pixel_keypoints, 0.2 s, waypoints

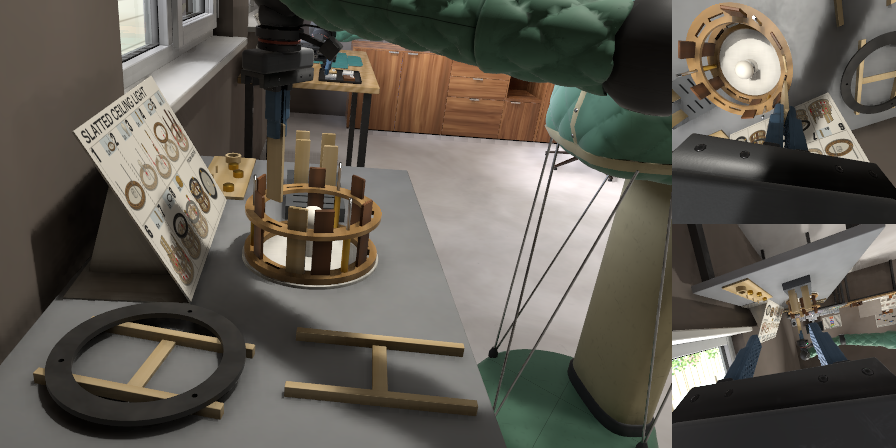R -65 -452 1704, -12 75 -65, 99 10 -6, 66. L -92 -146 908, -7 91 41, -60 29 -74, 4. Camera 1259, 8 -91 -41

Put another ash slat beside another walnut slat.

R482234500462265500492269500 L444268513437386515446382511
